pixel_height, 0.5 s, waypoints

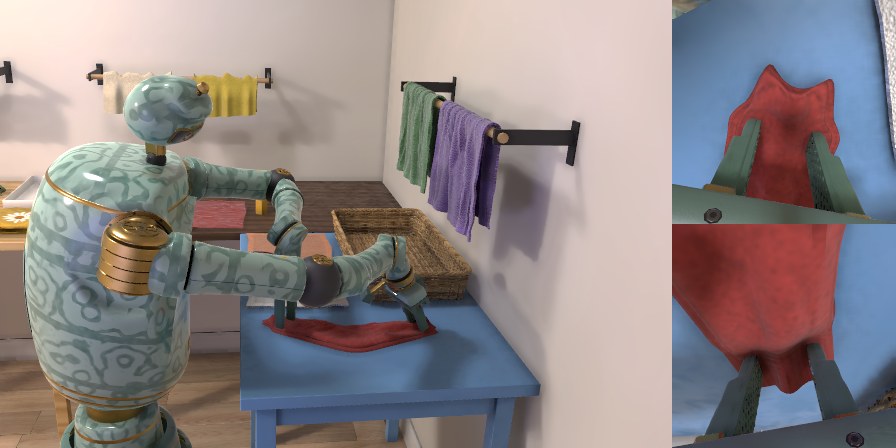R 217 696 1335, 38 90 22, -48 -1 88, 37. L -90 698 1328, -1 100 0, 47 0 89, 37. Base. Camera 715, 1 33 94, 100 -4 0

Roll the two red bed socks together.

R416317028498499503510 L284314028500500500510 B500500500
